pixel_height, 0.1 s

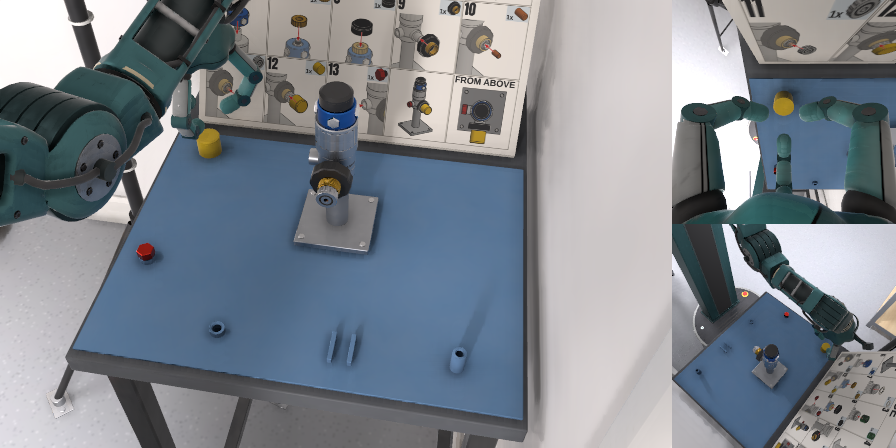R -166 558 687, 0 100 0, 76 0 -65, 39, tips 0 -28 137, 24 14 137, -24 14 137. Base. Camera 613, 0 74 67, 100 1 0

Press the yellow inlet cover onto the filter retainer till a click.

R206126039500500500501t500500500i500500500m500500500 B500500500
